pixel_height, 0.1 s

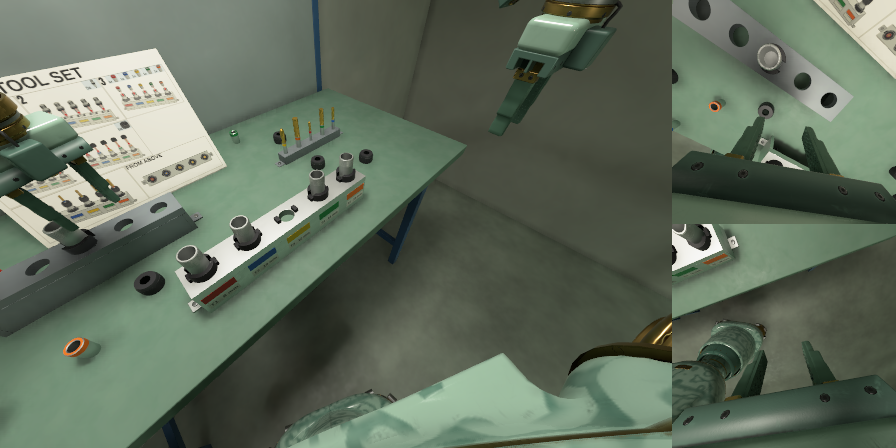R 267 170 343, 0 100 0, 77 0 64, 49. L -379 252 234, 1 100 0, 41 0 91, 53. Base. Camera 421, 0 78 63, 100 0 0

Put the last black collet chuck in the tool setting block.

R508119251500500500500 L056211161500507501500 B500500500
